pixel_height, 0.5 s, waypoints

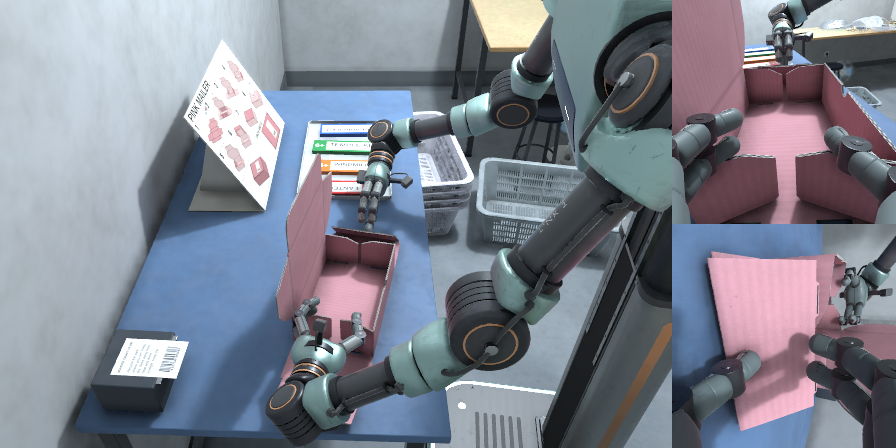R 52 821 966, -22 37 -90, -8 -93 -36, 35, tips 0 -26 145, 12 26 146, -12 24 147. L -22 792 676, 23 17 96, 96 11 -25, 62, tips 0 39 146, 12 -38 147, -12 -41 147. Base. Camera 877, -2 65 76, 100 2 0

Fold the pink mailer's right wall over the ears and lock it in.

R365220076502500499501t500498501i500499500m500500500 L335316078499500498501t500502500i500500500m500502500 B500500500
